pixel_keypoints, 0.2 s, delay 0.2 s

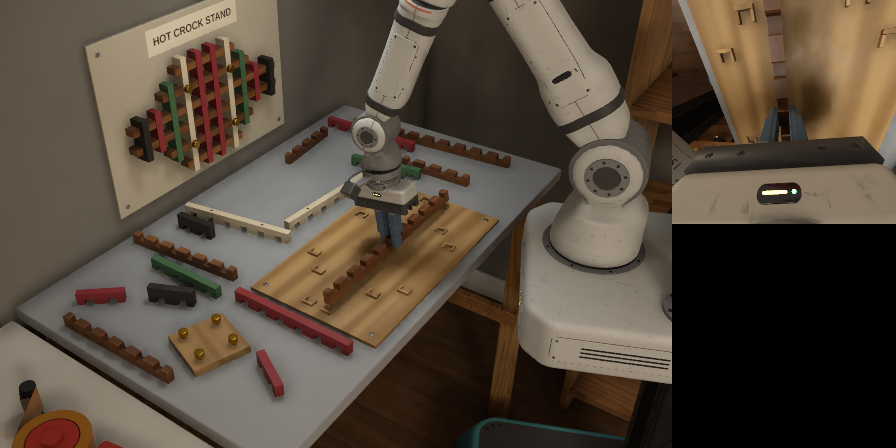R 103 29 1433, 15 87 47, -79 -18 59, 13. Base. Camera 1671, -2 -83 -56

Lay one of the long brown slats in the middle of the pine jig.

R544447505558533508549530502 B500500500
